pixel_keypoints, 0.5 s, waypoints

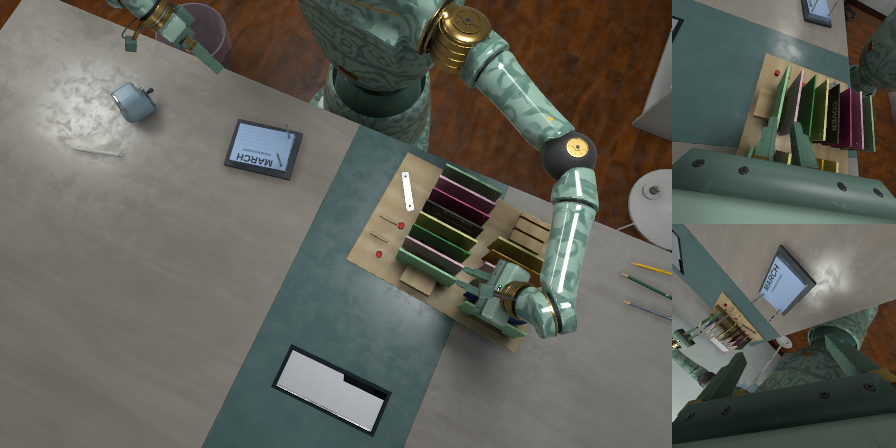R -274 -354 1147, 60 46 66, -44 -50 74, 110. L 264 110 1083, -49 -20 85, 48 -87 7, 19. Base. Camera 1991, -2 -26 -96

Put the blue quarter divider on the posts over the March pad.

R327195500381266499365241500 L694621518652590520643614515 B500500500
